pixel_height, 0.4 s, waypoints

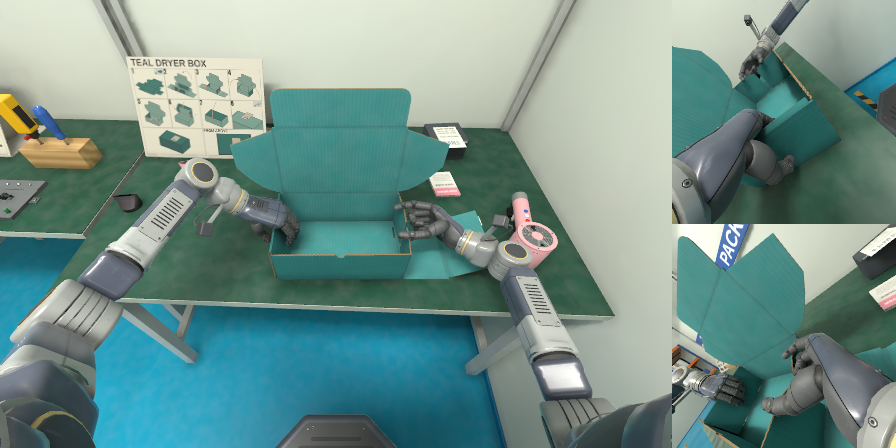R 154 531 449, -99 10 1, 1 0 100, 48, tips 21 3 125, 19 88 126, 6 44 73, -10 40 65, -21 39 59. L -137 587 433, 14 99 0, -99 14 0, 19, tips 16 -33 122, 21 -67 124, 4 -68 124, -12 -68 121, -28 -67 109. Base. Head 0 50. Camera 636, 0 77 64, 100 0 0

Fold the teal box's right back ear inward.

R399223097498500500501t495501499i496502500m500500500r500500499l500500500 L279242038499500506481t500488497i500513497m500506499r500504500l500503500 B500500500 E499500
